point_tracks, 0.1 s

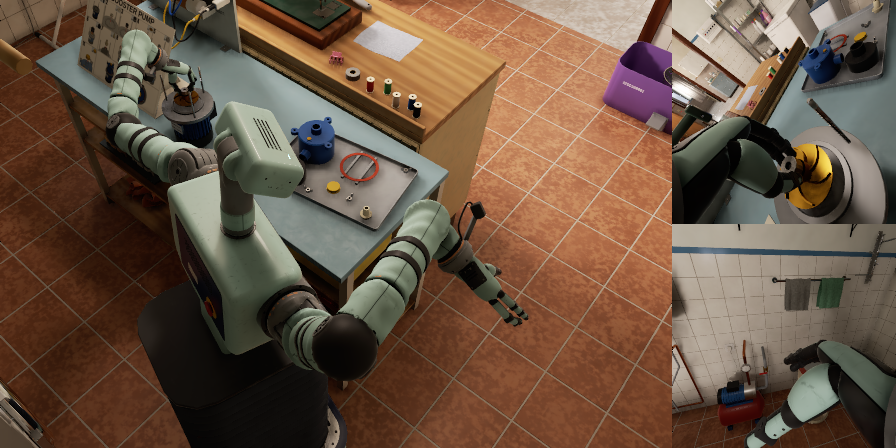R 305 123 1125, 68 30 67, 26 75 -61, 81, tips 13 -10 103, 18 89 104, 3 90 105. L -449 -397 1890, 0 62 78, -91 32 -26, 15, tips 11 -26 104, 20 -53 105, 5 -53 105. Base. Camera 1438, 1 -62 -79
0: (471.7, 276.0, 1.044)
1: (496.1, 270.2, 1.155)
2: (520.5, 316.8, 1.094)
3: (0.013, -0.010, 0.103)
4: (0.018, 0.089, 0.104)
5: (0.003, 0.090, 0.105)
10: (175.5, 55.4, 1.796)
11: (177.6, 90.5, 1.886)
12: (189.0, 87.4, 1.895)
13: (0.011, -0.026, 0.104)
14: (0.020, -0.053, 0.105)
15: (0.005, -0.053, 0.105)
base: (0.000, 0.000, 0.000)

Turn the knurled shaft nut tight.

0: (471.9, 276.1, 1.044)
1: (496.2, 270.3, 1.156)
2: (520.7, 317.0, 1.095)
10: (176.2, 55.1, 1.796)
11: (180.2, 88.8, 1.889)
12: (187.2, 88.6, 1.890)
13: (0.013, -0.032, 0.102)
14: (0.020, -0.050, 0.105)
15: (0.005, -0.050, 0.104)
